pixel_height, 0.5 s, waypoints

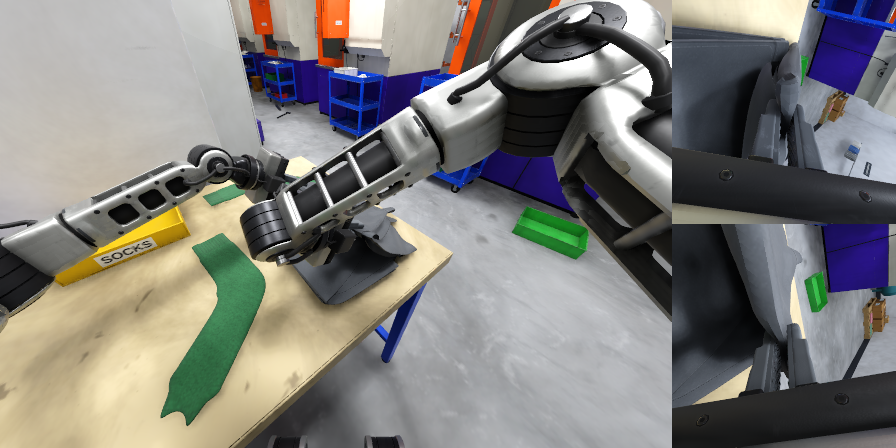R 38 300 327, 55 55 62, 43 -83 36, 8. L -89 299 481, 64 55 53, 43 -83 35, 9. Base. Head 0 41. Camera 429, 0 66 75, 100 0 0

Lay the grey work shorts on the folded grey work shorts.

R332257085489500513497 L281209086490500512496
